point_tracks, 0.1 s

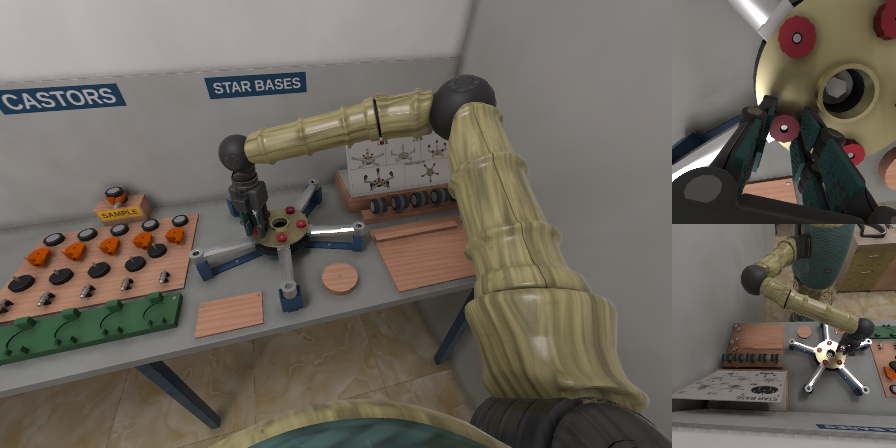R -227 10 785, 0 75 66, 97 15 -17, 26. Base. Head -24 42. Camera 624, 0 -75 -66
0: (247.7, 192.1, 0.706)
1: (249.3, 225.1, 0.789)
2: (264.0, 227.5, 0.781)
base: (0.000, 0.000, 0.000)
head: (-0.417, 0.725)

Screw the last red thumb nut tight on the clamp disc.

0: (247.5, 192.2, 0.705)
1: (252.3, 223.8, 0.793)
2: (260.6, 229.2, 0.776)
head: (-0.415, 0.725)
